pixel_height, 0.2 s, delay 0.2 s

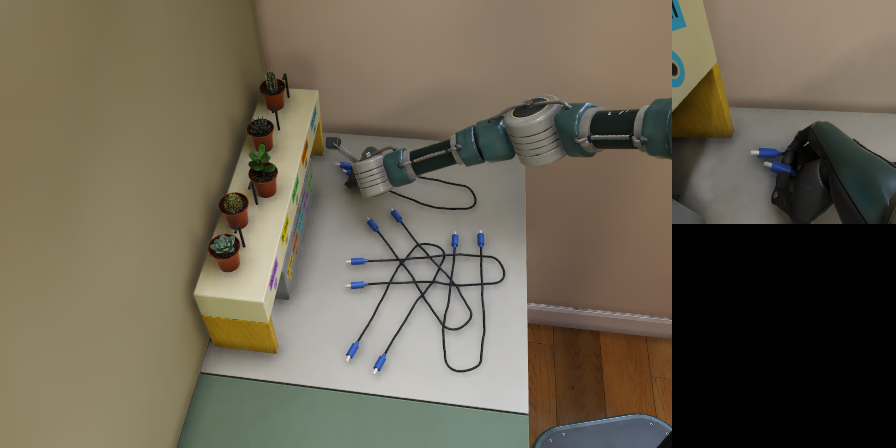R -22 1137 1021, -43 87 24, 50 0 87, 1, tips 17 34 106, 19 57 108, 6 44 65, -9 41 58, -21 41 53. Base. Camera 1134, -4 79 61, 100 5 0

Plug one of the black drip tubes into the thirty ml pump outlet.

R353172009500500500499t501508496i502491495m500501498r499501499l500500499 B500500500
